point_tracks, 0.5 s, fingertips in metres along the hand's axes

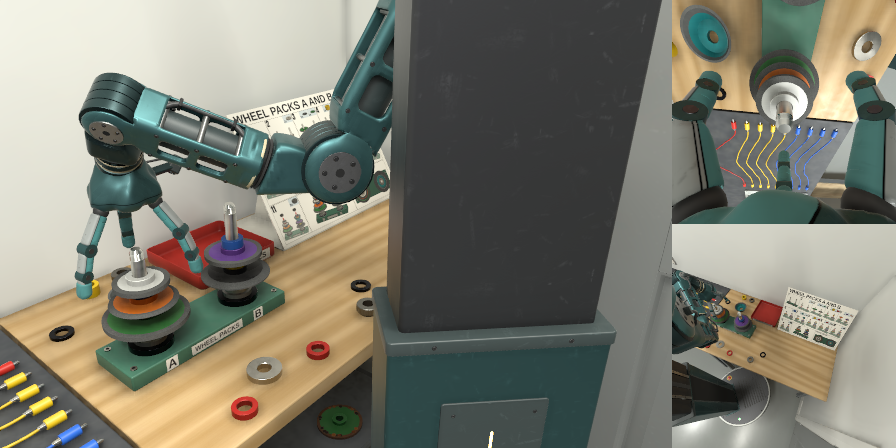R -281 54 802, 1 91 41, 45 36 -82, 148, tips 0 -84 153, 73 42 153, -73 42 153. Base. Camera 541, -1 -91 -41
0: (122.1, 181.3, 0.753)
1: (127.3, 238.4, 0.871)
2: (146.6, 288.7, 0.734)
3 thumb: (0.000, -0.084, 0.153)
4 index: (0.073, 0.042, 0.153)
5 middle: (-0.073, 0.042, 0.153)
base: (0.000, 0.000, 0.000)

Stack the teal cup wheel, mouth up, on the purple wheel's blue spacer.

0: (118.5, 162.7, 0.747)
1: (125.2, 225.3, 0.856)
2: (141.6, 266.6, 0.738)
3 thumb: (0.000, -0.069, 0.152)
4 index: (0.061, 0.035, 0.152)
5 middle: (-0.061, 0.035, 0.153)
